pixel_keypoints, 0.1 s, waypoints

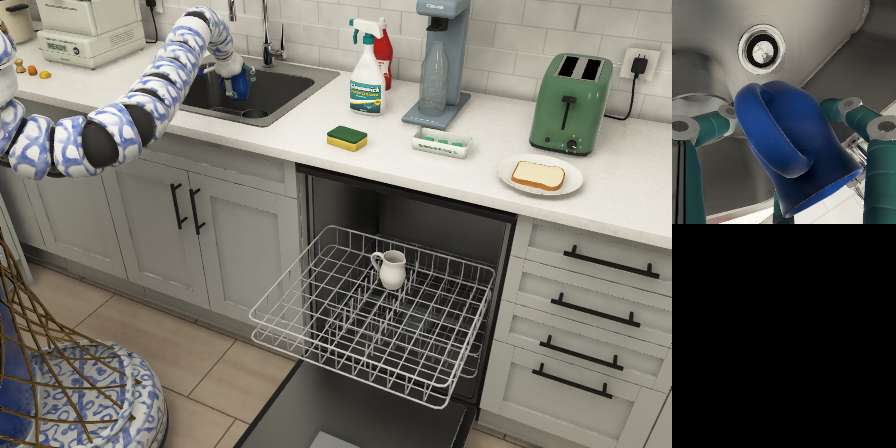R -319 -450 1914, 13 42 90, 15 -90 40, 67, tips 0 -41 146, 38 22 146, -34 19 146. Camera 1106, 0 -83 -56

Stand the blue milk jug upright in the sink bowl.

R374273537383321537389295533t501521494i473484491m524488491
